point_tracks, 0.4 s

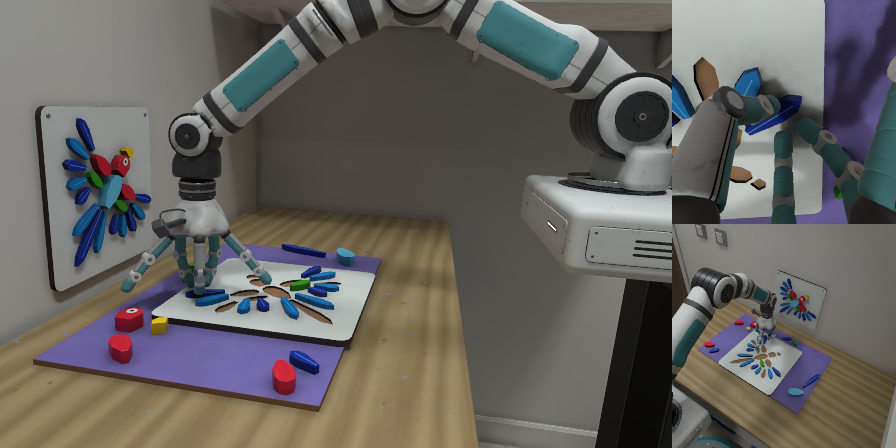R -237 101 869, -5 97 23, -30 -23 93, 23, tips 0 -20 146, 111 -36 130, 12 16 147, -12 15 146, -111 -36 131. Base. Camera 350, 5 -97 -23
0: (196.8, 213.6, 0.842)
1: (198.5, 285.7, 0.849)
2: (197.4, 277.2, 0.889)
3: (0.000, -0.020, 0.146)
4: (0.111, -0.036, 0.130)
5: (0.012, 0.016, 0.147)
6: (-0.012, 0.015, 0.146)
7: (-0.111, -0.036, 0.131)
base: (0.000, 0.000, 0.000)

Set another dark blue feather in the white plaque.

0: (188.9, 198.8, 0.885)
1: (190.4, 269.4, 0.883)
2: (190.3, 258.7, 0.942)
3: (0.000, -0.030, 0.146)
4: (0.112, -0.037, 0.129)
5: (0.018, 0.024, 0.147)
6: (-0.018, 0.025, 0.146)
7: (-0.113, -0.037, 0.130)
